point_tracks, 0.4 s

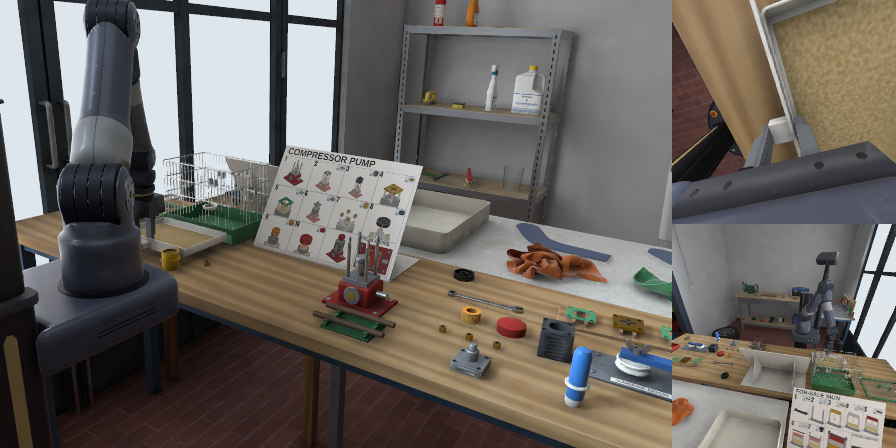R -493 48 1431, -5 95 31, 51 -25 82, 32. Base. Camera 1362, 4 -95 -30
0: (140.0, 196.6, 1.393)
1: (134.7, 244.4, 1.409)
2: (151.0, 238.8, 1.452)
base: (0.000, 0.000, 0.000)

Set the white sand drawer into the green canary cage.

0: (140.3, 200.8, 1.396)
1: (140.6, 246.8, 1.425)
2: (146.8, 244.5, 1.442)
